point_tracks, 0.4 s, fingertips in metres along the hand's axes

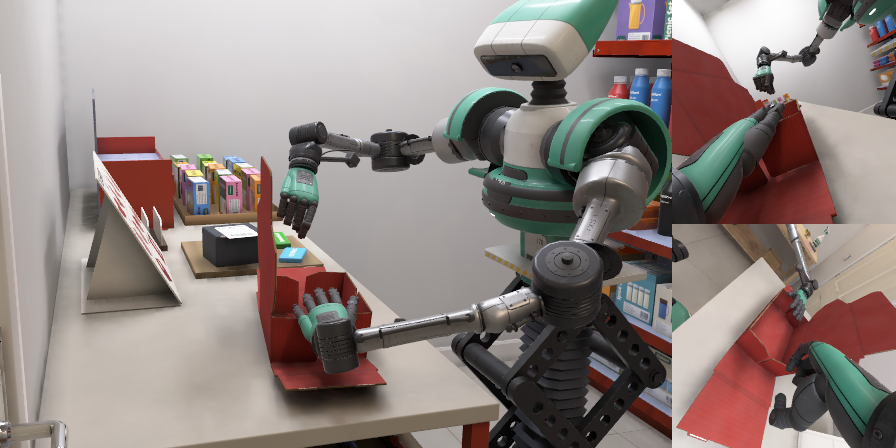R -77 27 1553, -25 95 18, 15 23 -96, 21, tips 16 22 106, 17 72 107, 6 43 74, -10 41 66, -21 39 59. L 4 206 1281, 5 62 78, 22 76 -61, 30, tips 56 -104 74, 27 -143 97, 4 -153 102, -18 -145 98, -40 -121 88. Base. Camera 1379, 1 -98 -22
0: (311.2, 179.1, 1.531)
1: (295.6, 233.9, 1.572)
2: (297.7, 238.9, 1.533)
3 thumb: (0.016, 0.022, 0.106)
4 index: (0.017, 0.072, 0.107)
5 middle: (0.006, 0.043, 0.074)
6 ring: (-0.010, 0.041, 0.066)
7 little: (-0.021, 0.039, 0.059)
10: (333.5, 308.4, 1.187)
11: (340.6, 360.0, 1.265)
12: (334.0, 334.4, 1.296)
13 thumb: (0.056, -0.104, 0.074)
14 index: (0.027, -0.143, 0.097)
15 middle: (0.004, -0.153, 0.102)
16 ring: (-0.018, -0.145, 0.098)
17 little: (-0.040, -0.121, 0.088)
base: (0.000, 0.000, 0.000)

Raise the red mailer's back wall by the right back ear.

0: (295.3, 156.3, 1.600)
1: (294.0, 212.3, 1.638)
2: (295.6, 215.0, 1.598)
4 index: (0.017, 0.071, 0.107)
5 middle: (0.007, 0.043, 0.073)
10: (331.0, 318.4, 1.188)
11: (342.6, 367.8, 1.268)
12: (334.5, 342.7, 1.298)
13 thumb: (0.054, -0.104, 0.075)
17 little: (-0.042, -0.118, 0.089)
